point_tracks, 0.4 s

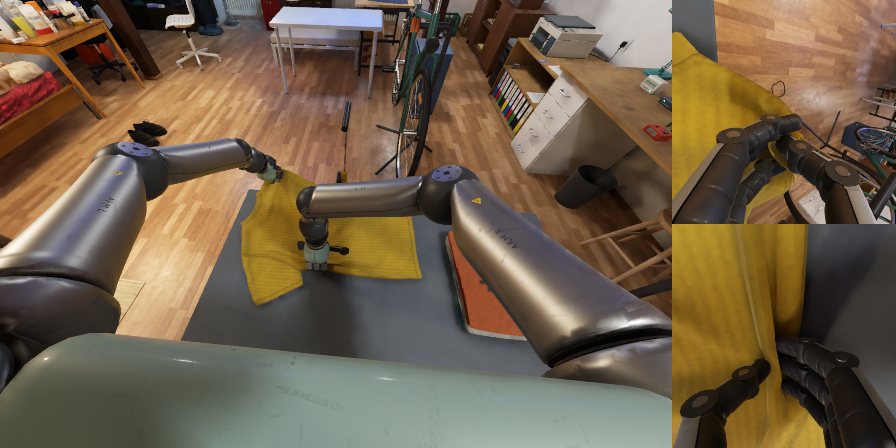R -57 135 779, 0 57 82, -9 82 -57, 8, tips 0 -22 144, 23 3 146, 0 4 146, -23 3 146. L -250 -212 947, 5 -6 100, 8 -100 -6, 0, tips 0 1 144, 23 6 142, 0 -15 149, -23 0 145. Base. Head 5 55. Camera 735, 0 -57 -82
0: (315.9, 245.3, 0.681)
1: (318.8, 258.9, 0.787)
2: (317.7, 266.4, 0.771)
3: (0.000, -0.022, 0.144)
4: (0.023, 0.003, 0.146)
5: (0.000, 0.004, 0.146)
6: (-0.023, 0.003, 0.146)
10: (263.8, 166.1, 0.827)
11: (274.6, 169.2, 0.946)
12: (274.3, 174.0, 0.947)
13: (0.000, 0.001, 0.144)
14: (0.023, 0.006, 0.142)
15: (0.000, -0.015, 0.149)
16: (-0.023, 0.000, 0.145)
base: (0.000, 0.000, 0.000)
head: (0.088, 0.958)

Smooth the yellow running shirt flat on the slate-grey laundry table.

0: (316.5, 245.9, 0.686)
1: (319.2, 260.5, 0.790)
2: (318.4, 265.9, 0.778)
3: (0.000, -0.005, 0.138)
4: (0.023, -0.004, 0.143)
5: (0.000, -0.004, 0.143)
6: (-0.023, -0.004, 0.143)
10: (263.9, 166.1, 0.828)
11: (274.6, 169.2, 0.947)
12: (274.3, 174.0, 0.948)
13: (0.000, -0.015, 0.134)
15: (0.000, 0.003, 0.142)
16: (-0.023, 0.006, 0.142)
